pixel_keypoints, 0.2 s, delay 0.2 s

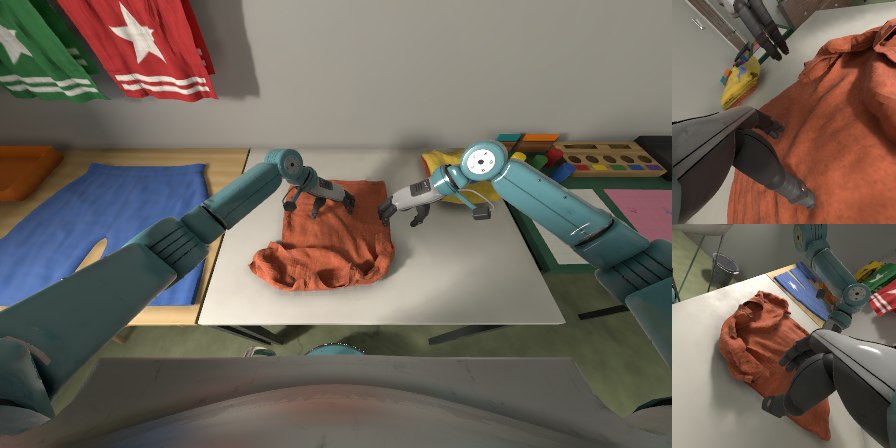R 162 -5 566, 0 54 84, -100 -6 3, 52, tips 15 13 125, 21 80 125, 4 80 125. L -13 -34 675, 0 54 84, -98 15 -9, 96, tips 15 8 124, 22 -105 124, 5 -102 125. Base. Head 0 57. Camera 1345, 0 -54 -84

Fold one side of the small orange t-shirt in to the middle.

R577449501578497501546494501t500500500i500500500m500500500 L494435517478480515512473514t500500500i500503501m499501500 B500500500 E499500
